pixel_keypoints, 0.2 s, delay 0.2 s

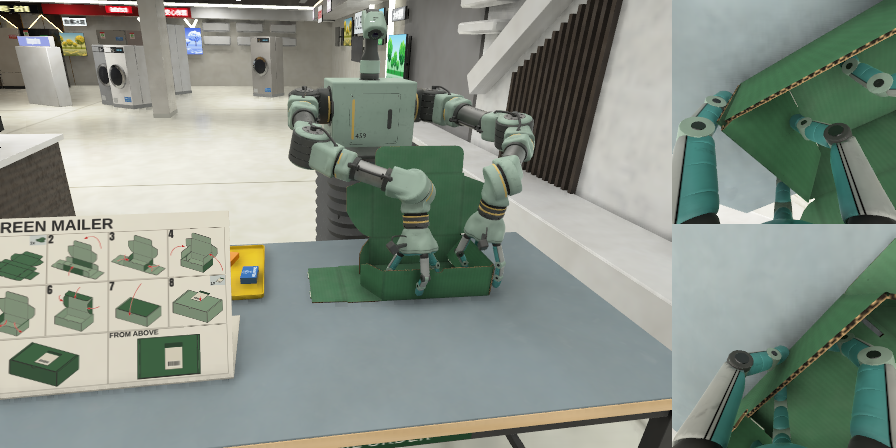R 193 156 996, 6 99 10, -23 -8 97, 60, tips 0 -2 143, 38 34 145, -56 26 147. L 339 104 1059, -11 85 51, -98 -1 -19, 88, tips 0 16 148, 61 -35 150, -59 -36 149. Base. Camera 553, 2 -92 -39

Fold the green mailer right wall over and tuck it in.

R578529510588611505572598513t500515492i499497502m498507501 L655502489623563493657562491t500488495i500500500m502503501 B500500500
